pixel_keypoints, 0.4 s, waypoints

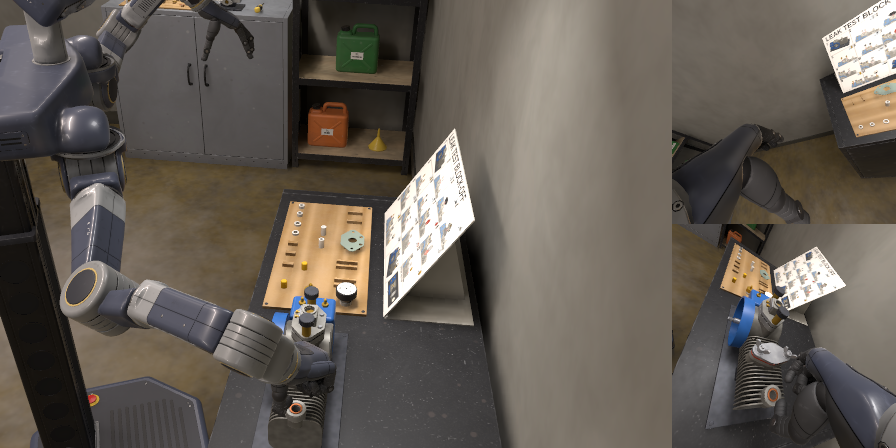R -59 268 958, -2 85 53, 57 -43 71, 14, tips 17 27 106, 17 67 107, 7 44 74, -10 40 66, -21 39 59. L -280 -436 1616, -5 84 55, -95 14 -29, 96, tips 15 12 123, 21 -106 124, 4 -106 125, -13 -107 122, -28 -104 102. Base. Camera 887, 4 -84 -55

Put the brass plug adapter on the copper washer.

R461656488453757487468734491t500499500i500500500m500500499r500500500l500500500 L389176500369249500413245500 B500500500
